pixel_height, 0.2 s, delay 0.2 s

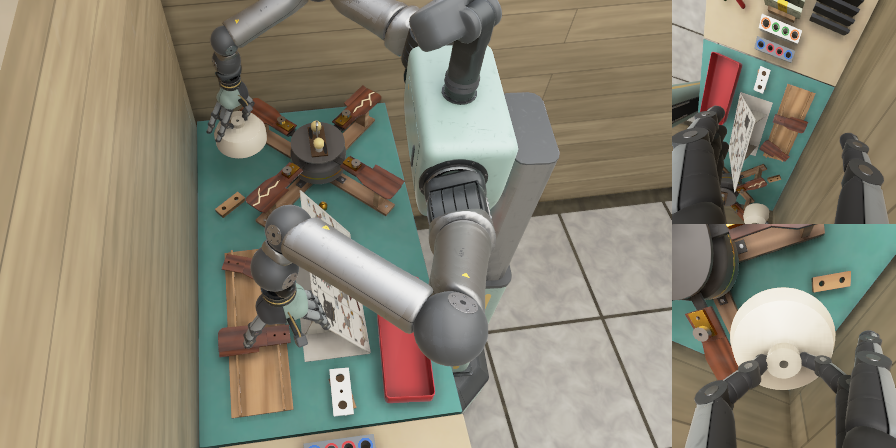R -304 1333 1272, -1 100 0, -75 -1 -67, 31, tips 0 -25 144, 23 88 141, 0 23 146, -23 88 141. L -101 1066 475, 0 100 0, -93 0 -38, 126, tips 0 76 145, 23 -74 147, 0 -74 147, -23 -74 147. Base. Camera 1565, 0 83 56, 100 0 0

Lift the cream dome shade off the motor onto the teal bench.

R233135150500499501485t500520493i500501499m500471487r500500500 L285327499 B500500500
